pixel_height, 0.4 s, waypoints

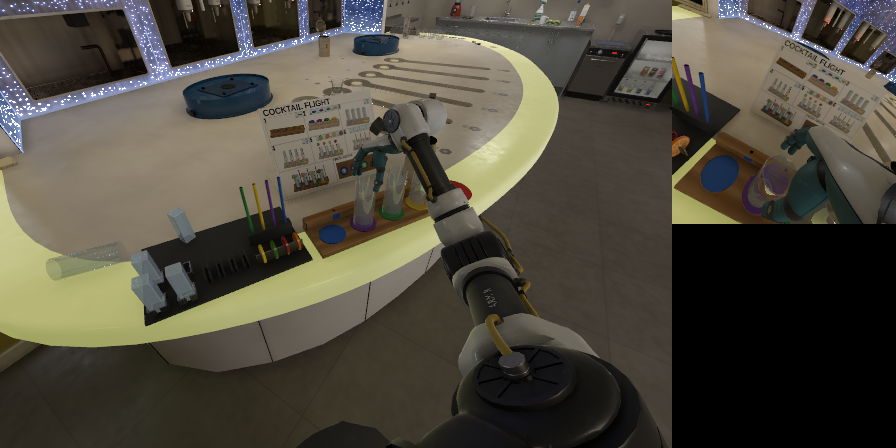R 83 421 648, -19 97 -12, -48 2 88, 76, tips 15 1 125, 24 92 125, 6 93 126, -10 41 63, -22 39 57. Base. Head -35 41. Camera 595, 0 67 74, 100 0 0

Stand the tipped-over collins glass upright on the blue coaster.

R359165217500500500501t500500500i500500500m500500500r500500503l500500503 B501500500 E501500
